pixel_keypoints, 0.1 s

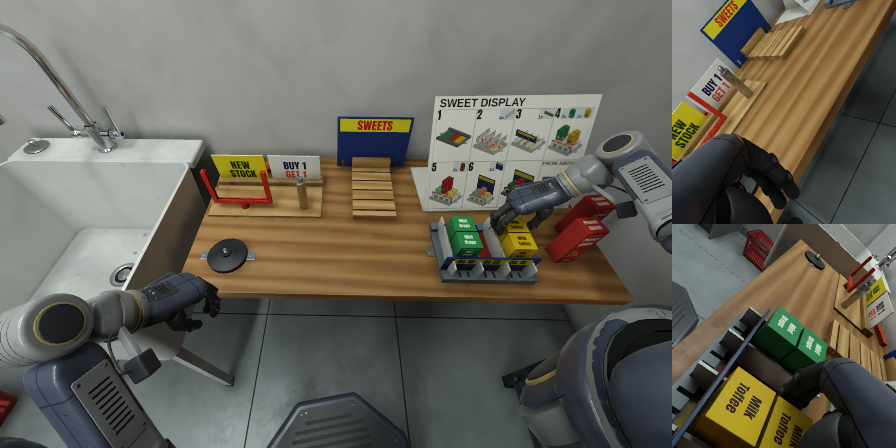R 423 10 676, 0 62 79, -100 -2 2, 48, tips 15 13 125, 24 76 126, 6 76 126, -10 42 56, -22 42 51. L -246 171 520, 0 62 79, -51 67 -53, 14, tips 15 -32 124, 24 -61 126, 7 -60 125, -10 -40 66, -22 -40 59. Base. Camera 616, 0 -62 -78

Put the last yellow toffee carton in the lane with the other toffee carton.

R705448487692501489659501489t500496500i500504500m500504500r500499501l500500500 L338594500360648500374625500r500500500l500500500 B500500500
